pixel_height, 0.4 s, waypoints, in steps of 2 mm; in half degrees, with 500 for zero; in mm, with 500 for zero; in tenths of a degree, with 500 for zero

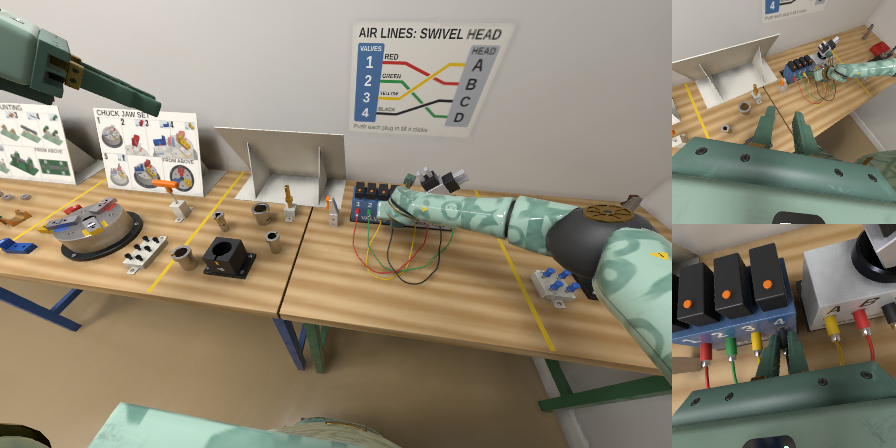R 182 487 518, 12 76 64, 99 -3 -15, 13. L -267 103 343, 56 65 50, 66 1 -75, 26. Base. Camera 1436, 0 71 70, 100 0 0

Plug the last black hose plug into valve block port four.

R392212474501499500488 L145102666500500500500 B500500500
